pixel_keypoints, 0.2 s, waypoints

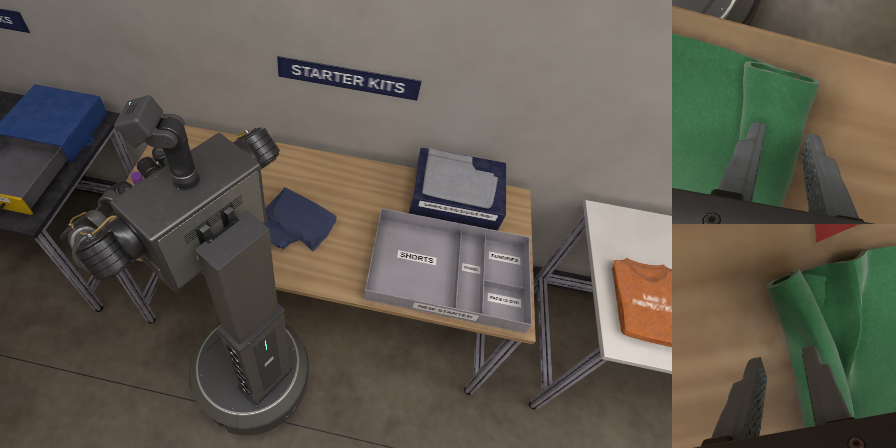R -722 -88 2016, -4 59 81, 98 18 -9, 30. L -735 55 1924, -7 58 82, -98 -20 6, 30. Base. Camera 1681, 5 -58 -81

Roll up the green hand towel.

R315439505319467505329469504 L304493504308518504320521502 B500500499
